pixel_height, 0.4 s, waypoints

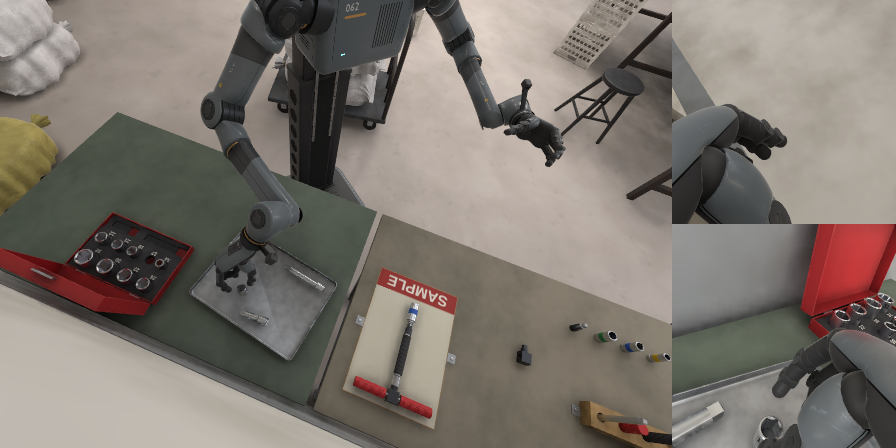R -165 787 242, 10 94 -32, -98 3 -19, 22, tips 16 20 124, 26 73 125, 6 43 75, -13 40 66. L 551 512 547, -69 -17 -70, -72 20 66, 96, tips 17 13 122, 29 -106 123, 6 -107 125, -18 -107 121. Base. Camera 854, 10 87 48, 99 -11 0

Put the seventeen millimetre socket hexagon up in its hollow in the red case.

R238283059500500500495t501505500i500496500m500500500r500500500 L531140342 B500500500
